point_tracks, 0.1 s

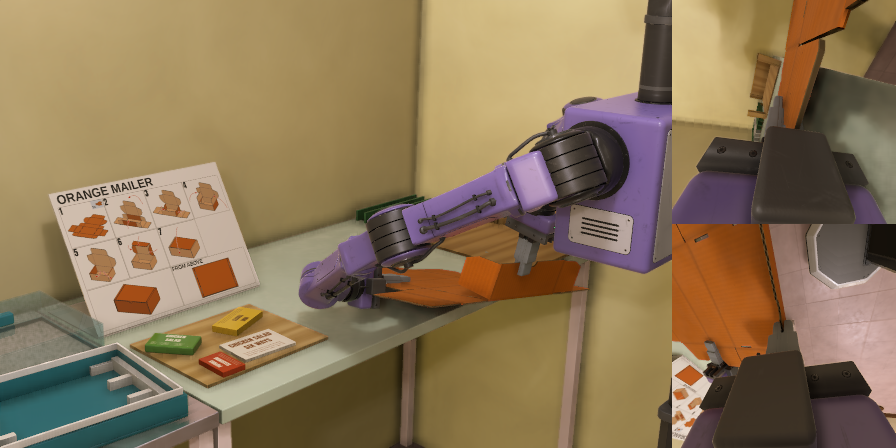R 362 85 1771, -17 91 38, 65 39 -65, 2. L 138 123 1907, 81 1 58, -7 100 7, 6. Base. Camera 1554, 1 -96 -29
0: (536.7, 210.0, 1.726)
1: (516.6, 264.1, 1.779)
2: (525.7, 269.0, 1.764)
10: (354.8, 283.2, 1.837)
11: (400.3, 288.0, 1.908)
12: (401.3, 275.6, 1.906)
base: (0.000, 0.000, 0.000)

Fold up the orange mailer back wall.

0: (526.3, 214.7, 1.739)
1: (507.1, 268.1, 1.792)
2: (515.7, 272.7, 1.779)
10: (349.8, 278.2, 1.849)
11: (393.7, 282.3, 1.923)
12: (396.0, 273.5, 1.918)
